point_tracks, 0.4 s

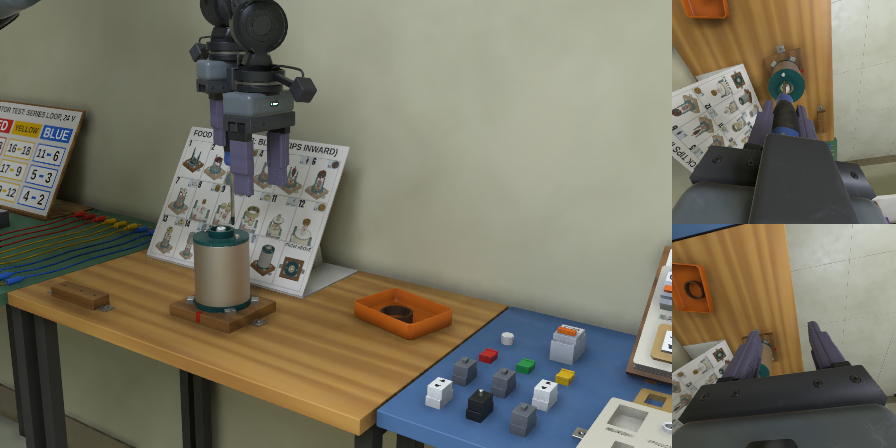R -103 -59 1049, -1 96 27, -56 22 -80, 62. L -171 -142 1242, -1 97 26, -86 13 -50, 30. Base. Camera 514, 1 -96 -27
0: (258.4, 92.1, 1.017)
1: (278.5, 175.1, 1.082)
2: (240.4, 185.4, 1.017)
10: (228.1, 60.8, 1.210)
11: (215.9, 137.1, 1.229)
12: (244.2, 134.9, 1.254)
base: (0.000, 0.000, 0.000)

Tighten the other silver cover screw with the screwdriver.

0: (258.6, 92.2, 1.017)
1: (278.7, 175.2, 1.082)
2: (240.5, 185.5, 1.017)
10: (232.3, 67.5, 1.207)
11: (232.3, 143.7, 1.230)
12: (236.7, 141.6, 1.249)
